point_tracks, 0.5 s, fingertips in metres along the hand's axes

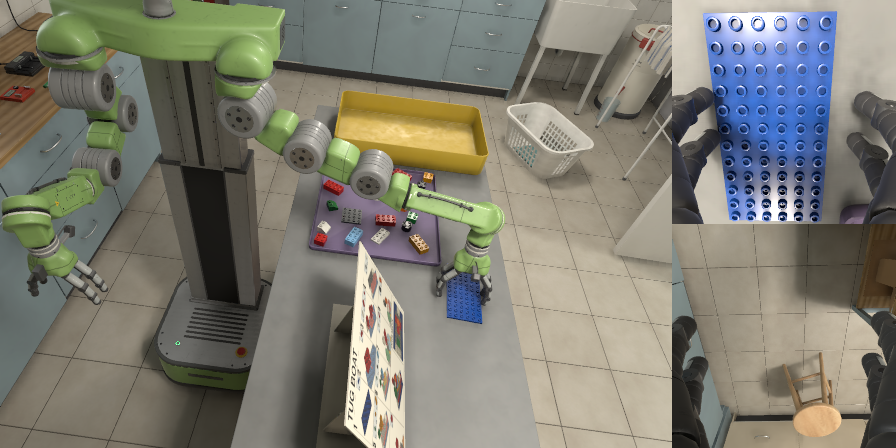R -634 156 1089, -8 69 72, 99 13 -1, 126, tips 18 -74 147, 18 74 147, -18 74 147, -18 -74 147. L 353 192 1288, -9 82 57, -98 -18 10, 106, tips 18 61 147, 18 -61 147, -18 -61 146, -18 62 146. Base. Camera 1044, 8 -70 -71
0: (49.8, 256.3, 1.003)
1: (37.9, 284.7, 1.090)
2: (98.4, 292.8, 1.088)
3 thumb: (0.018, -0.074, 0.147)
4 index: (0.018, 0.074, 0.147)
5 middle: (-0.018, 0.074, 0.147)
6 ring: (-0.018, -0.074, 0.147)
10: (471.7, 258.4, 1.220)
11: (438.2, 287.2, 1.294)
12: (483.2, 295.8, 1.282)
13 thumb: (0.018, 0.061, 0.147)
14 index: (0.018, -0.061, 0.147)
15 middle: (-0.018, -0.061, 0.146)
16 ring: (-0.018, 0.062, 0.146)
base: (0.000, 0.000, 0.000)

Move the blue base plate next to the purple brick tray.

0: (49.8, 256.1, 1.003)
1: (38.0, 284.5, 1.090)
2: (98.5, 292.7, 1.088)
10: (467.4, 257.6, 1.221)
11: (437.5, 286.8, 1.294)
12: (473.8, 294.4, 1.285)
13 thumb: (0.018, 0.049, 0.147)
14 index: (0.018, -0.052, 0.147)
15 middle: (-0.018, -0.063, 0.146)
16 ring: (-0.018, 0.044, 0.146)
